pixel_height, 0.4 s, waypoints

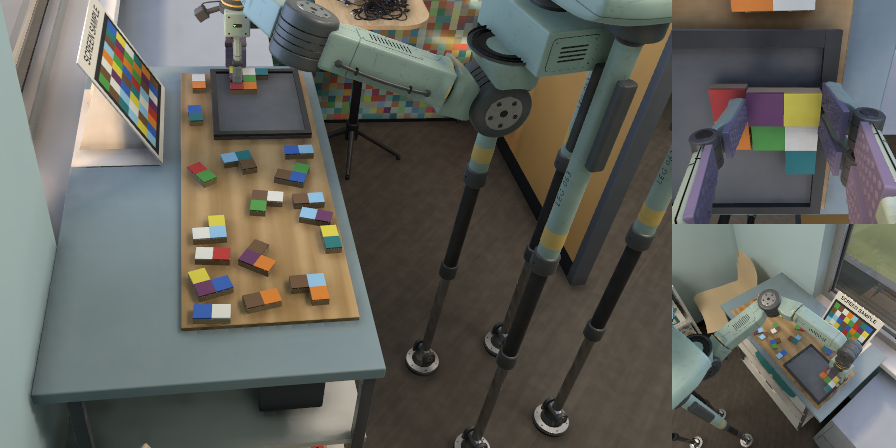R -145 828 1418, 0 100 0, -15 0 99, 55. Base. Camera 879, 6 66 75, 100 -9 0

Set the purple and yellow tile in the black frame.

R235067052500499500515
